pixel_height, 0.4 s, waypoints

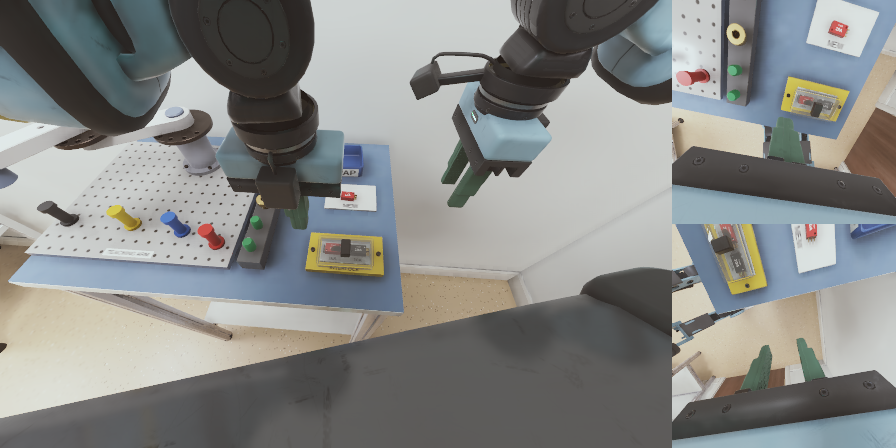R 173 242 228, 0 100 -1, 7 1 100, 36. L -49 247 176, 0 100 0, 100 0 -8, 0. Base. Head -11 56. Camera 376, 0 83 56, 100 0 0

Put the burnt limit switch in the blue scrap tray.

R454187134500500500500 L342239075509500500536 B500500500 E501500
